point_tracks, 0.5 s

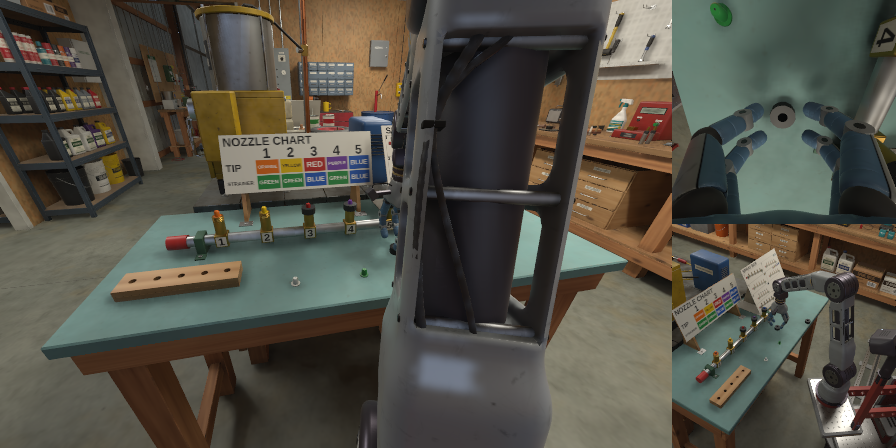R 152 33 639, 0 89 46, -31 -43 85, 43, tips 19 -30 147, 18 29 147, -18 29 147, -18 -30 147. Base. Head -47 27. Camera 366, 0 -89 -46
0: (402.6, 190.4, 0.585)
1: (403.4, 243.0, 0.613)
2: (390.3, 230.7, 0.666)
3: (0.019, -0.030, 0.147)
4: (0.018, 0.029, 0.147)
5: (-0.018, 0.029, 0.147)
6: (-0.018, -0.030, 0.147)
base: (0.000, 0.000, 0.000)
head: (-0.818, 0.480)

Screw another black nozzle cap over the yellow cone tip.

0: (402.3, 195.5, 0.589)
1: (402.1, 246.3, 0.622)
2: (391.1, 235.9, 0.666)
3: (0.019, -0.023, 0.147)
4: (0.018, 0.022, 0.147)
5: (-0.018, 0.022, 0.147)
6: (-0.018, -0.023, 0.147)
